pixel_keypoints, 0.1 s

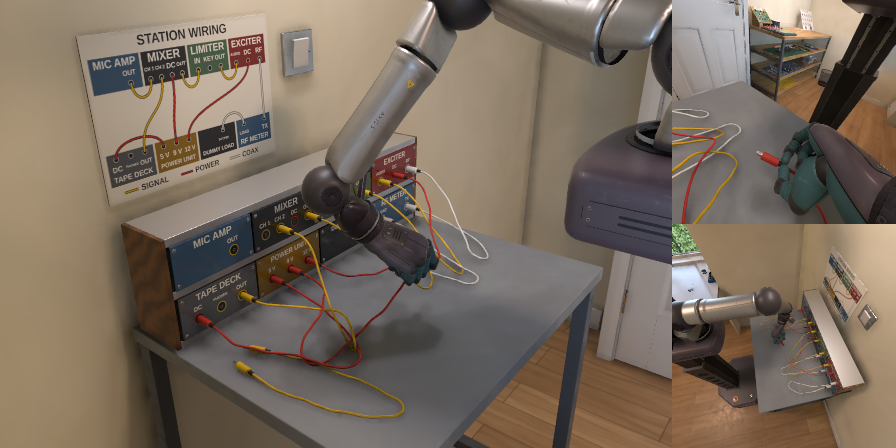R 131 87 1050, 17 66 74, 94 12 -33, 0, tips 17 38 106, 20 53 108, 7 45 63, -10 43 56, -22 42 51. Base. Camera 594, -3 -91 -41

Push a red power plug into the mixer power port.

R563484498559552498570553501t502510494i501490494m500500501r500500500l501501500 B500500500
